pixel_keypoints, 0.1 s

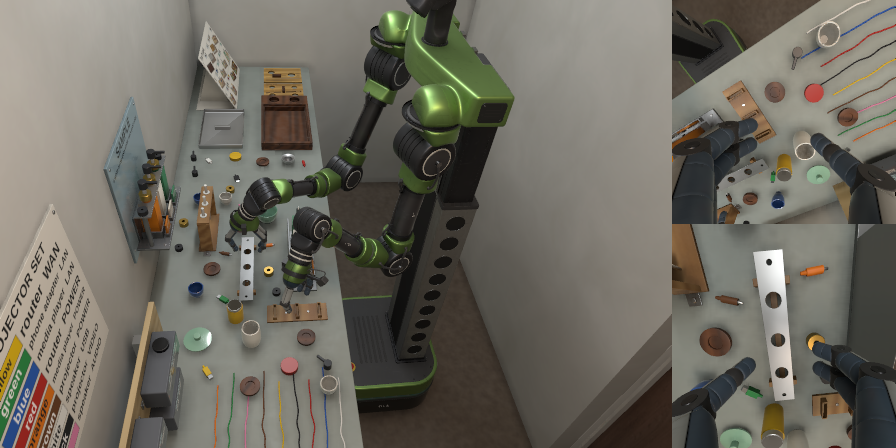R -286 74 1591, -3 72 70, 99 -5 10, 61, tips 0 -40 145, 12 39 146, -12 39 146. L -107 202 1326, -7 72 69, -48 59 -65, 57, tips 0 38 146, 12 -37 146, -12 -37 146. Base. Camera 1288, 7 -72 -69

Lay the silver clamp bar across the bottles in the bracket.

R407508515396548513423545514t500499500i500500500m500500500 L460567500453622502466596498t500500500i500500500m500500500 B500500500
